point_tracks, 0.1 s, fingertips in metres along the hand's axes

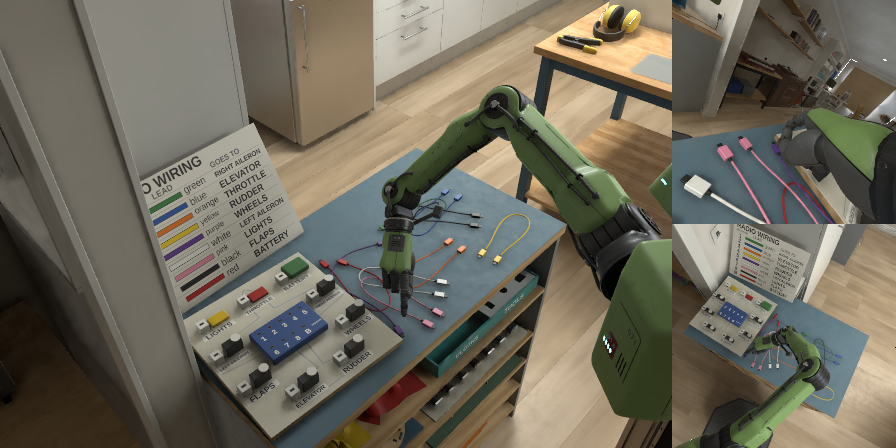R 143 156 1361, 5 90 42, -23 42 -88, 0, tips 33 79 94, 29 110 121, 5 41 64, -10 38 59. Base. Camera 1941, -4 -75 -66
0: (400.6, 245.7, 1.310)
1: (401.4, 292.4, 1.370)
2: (400.1, 297.2, 1.353)
3 thumb: (0.033, 0.079, 0.094)
4 index: (0.029, 0.110, 0.121)
5 middle: (0.005, 0.041, 0.064)
6 ring: (-0.010, 0.038, 0.059)
base: (0.000, 0.000, 0.000)

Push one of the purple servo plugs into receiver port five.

0: (400.6, 255.5, 1.315)
1: (399.4, 299.7, 1.381)
2: (397.7, 304.8, 1.364)
3 thumb: (0.033, 0.078, 0.095)
